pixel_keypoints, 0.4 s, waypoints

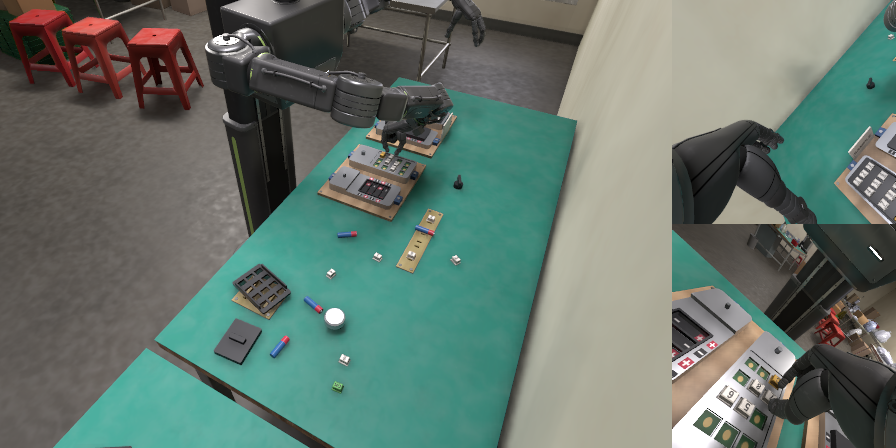R 162 -213 1187, 1 69 72, -86 -36 36, 7, tips 13 25 104, 13 54 105, 5 36 59, -8 34 52, -18 33 47. L 382 -560 1242, -1 70 72, -79 -45 43, 81, tips 13 10 103, 18 -89 104, 3 -90 105, -11 -90 102, -24 -88 86. Base. Camera 763, 0 -70 -72

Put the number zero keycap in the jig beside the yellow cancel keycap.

R566359422566421422557411433t499499500i500500500m500500504r500500503l500499503 L634158499 B500500500
